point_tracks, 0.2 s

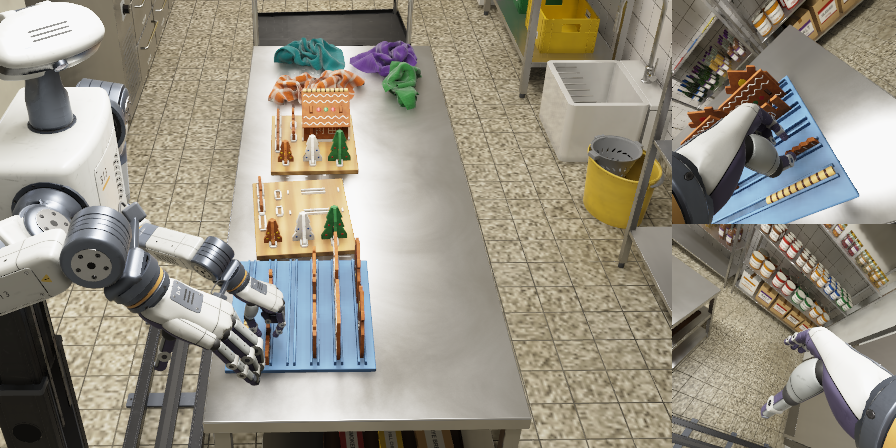R -160 174 1049, -1 81 59, 100 0 1, 96, tips 15 -12 123, 21 106 124, 4 106 125, -13 107 122, -28 104 102. L -150 236 1824, -1 81 59, -100 1 -3, 11, tips 15 -28 124, 15 -65 125, 6 -43 74, -10 -40 66, -21 -39 60. Base. Camera 2189, 1 -81 -59
0: (198.7, 288.6, 0.979)
1: (160.7, 361.7, 1.049)
2: (253.4, 361.5, 1.050)
3: (0.015, -0.012, 0.123)
4: (0.021, 0.106, 0.124)
5: (0.004, 0.106, 0.125)
6: (-0.013, 0.107, 0.122)
7: (-0.028, 0.104, 0.102)
10: (263.8, 289.2, 1.754)
11: (259.1, 331.3, 1.824)
12: (273.3, 331.1, 1.825)
13: (0.015, -0.028, 0.124)
14: (0.015, -0.065, 0.125)
15: (0.006, -0.043, 0.074)
16: (-0.010, -0.040, 0.066)
17: (-0.021, -0.039, 0.060)
base: (0.000, 0.000, 0.000)

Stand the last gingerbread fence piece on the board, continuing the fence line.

0: (198.6, 288.6, 0.979)
1: (160.5, 361.7, 1.048)
2: (253.3, 361.5, 1.050)
10: (264.0, 293.2, 1.760)
11: (259.5, 334.9, 1.830)
12: (273.4, 334.7, 1.831)
13: (0.015, -0.029, 0.124)
